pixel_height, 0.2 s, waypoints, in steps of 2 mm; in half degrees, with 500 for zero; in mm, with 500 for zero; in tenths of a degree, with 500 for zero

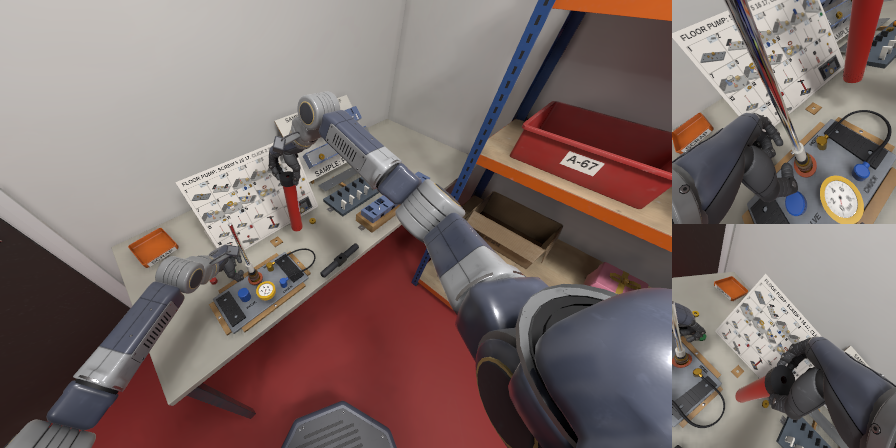R -136 430 568, 1 100 0, -83 1 55, 39, tips 15 19 124, 24 72 125, 6 73 125, -10 42 56, -22 41 51. L -283 646 406, 32 94 11, 34 0 -94, 16, tips 17 -25 107, 17 -69 108, 6 -43 74, -10 -40 67, -22 -39 59. Base. Camera 1499, 0 74 67, 100 0 0

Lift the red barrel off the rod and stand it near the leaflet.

R292188511501503500485t503536488i498482495m500482494r500500500l500500500 L241267427t500500500i500500500m500500500r500500500l500500500 B500500500
